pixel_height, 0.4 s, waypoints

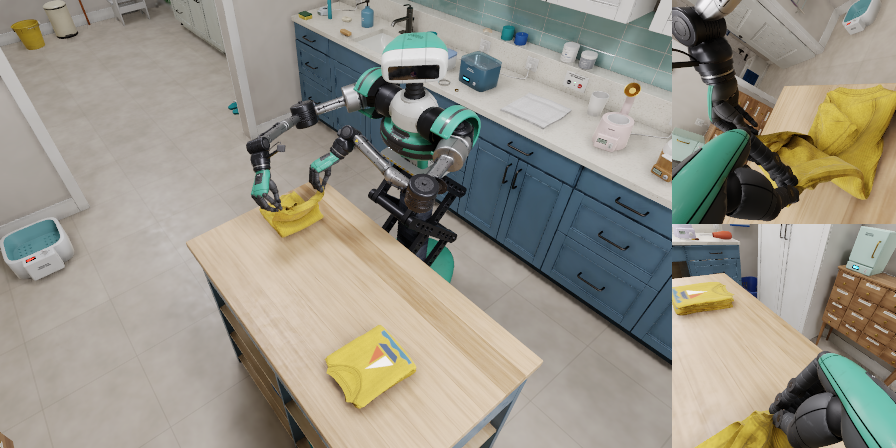R -246 1036 1168, 44 88 -16, -36 0 -93, 0, tips 14 41 123, 21 47 125, 3 48 126, -13 47 121, -28 49 109. L -103 1034 1270, -6 96 -27, 99 10 14, 0, tips 17 -39 125, 22 -52 126, 9 -52 125, -12 -47 122, -28 -49 109. Base. Camera 1200, -3 69 72, 100 5 0

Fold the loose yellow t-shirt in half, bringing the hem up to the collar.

R278207165500500500501t508542472i496475485m503485491r500500500l500501500 L320186167501501500501t506451468i496531483m496514492r500499500l500500500 B500500500
